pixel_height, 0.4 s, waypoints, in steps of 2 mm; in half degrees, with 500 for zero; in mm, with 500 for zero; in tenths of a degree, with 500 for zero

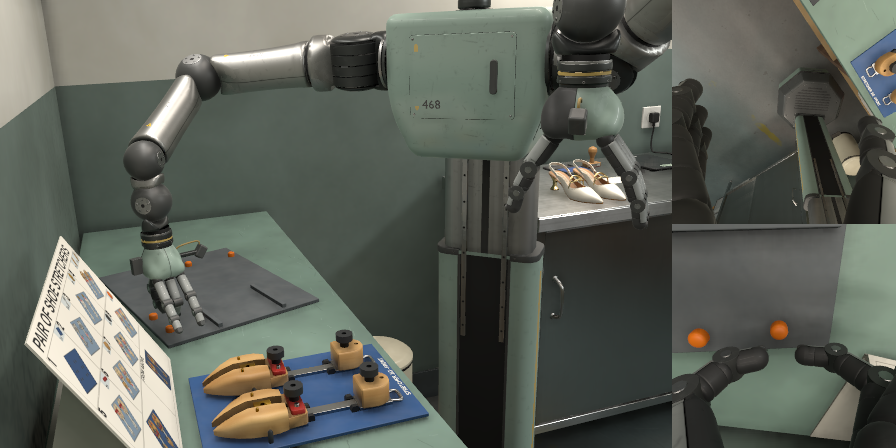R -356 533 1200, 3 100 -3, 61 -4 -79, 20, tips 0 -21 128, 23 101 130, 0 16 129, -23 101 130. L 287 222 782, 0 100 0, -89 0 45, 126, tips 0 76 145, 23 -74 147, 0 -74 147, -23 -74 147. Base. Camera 1429, -1 29 96, 100 4 0

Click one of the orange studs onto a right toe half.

R166317444500502500505t500500501i500501499m500505502r500503497 L575205604500500500500 B500500500
